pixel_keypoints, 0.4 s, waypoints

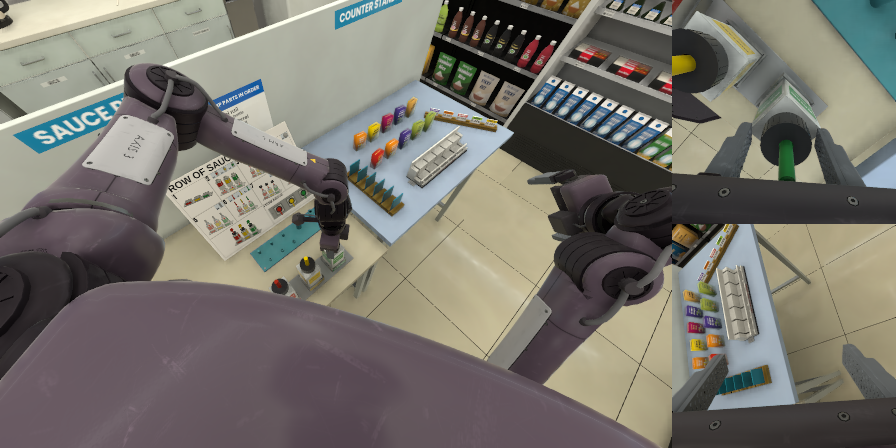R 411 -30 468, 20 -15 97, 44 90 5, 110. L -10 64 735, 0 50 87, 16 -86 49, 60. Base. Camera 1583, 0 -50 -87

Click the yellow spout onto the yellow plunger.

R764486500697430500724520500 L495489450498504459494540456 B500500500
